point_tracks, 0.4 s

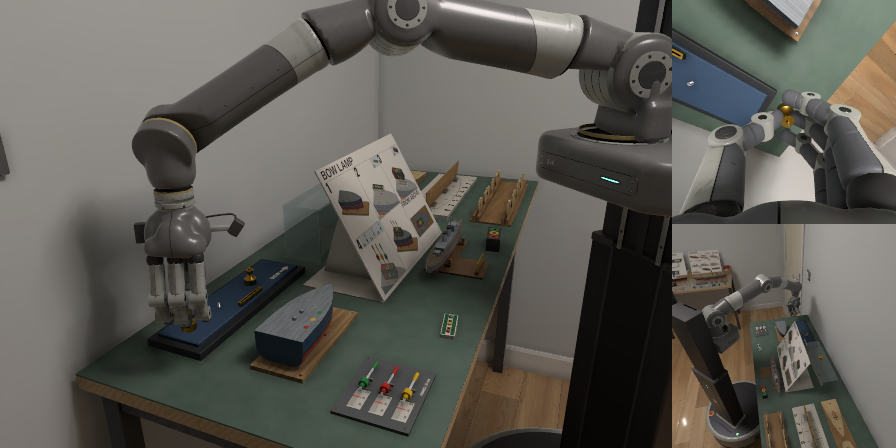R -244 141 866, 2 96 28, 8 28 -96, 7, tips 0 -12 174, 30 6 175, 0 18 178, -30 6 175. Base. Camera 1334, -2 -94 -35
0: (178.3, 239.7, 0.832)
1: (187.5, 305.9, 0.878)
2: (184.4, 313.0, 0.853)
3: (0.000, -0.012, 0.174)
4: (0.030, 0.006, 0.175)
5: (0.000, 0.018, 0.178)
6: (-0.030, 0.006, 0.175)
base: (0.000, 0.000, 0.000)

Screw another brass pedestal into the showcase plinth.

0: (193.8, 210.4, 0.920)
1: (200.8, 272.8, 0.963)
2: (206.4, 275.5, 0.949)
3: (0.000, -0.007, 0.172)
4: (0.030, 0.007, 0.176)
5: (0.000, 0.008, 0.175)
6: (-0.030, 0.008, 0.176)
